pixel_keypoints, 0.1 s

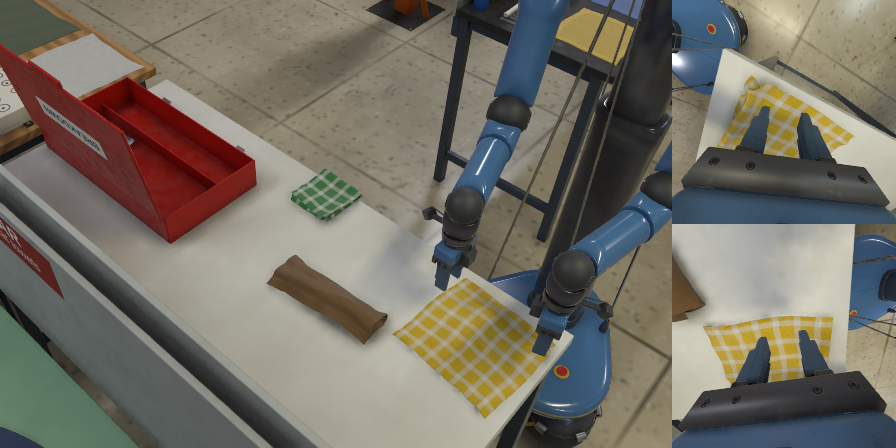R 251 120 1589, -4 70 71, 67 -51 54, 42. L 431 242 1478, -5 70 71, -41 64 -65, 41. Base. Camera 1305, 3 -69 -72

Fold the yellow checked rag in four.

R616529497599595498615571498 L717625496697692498707662496 B500500500
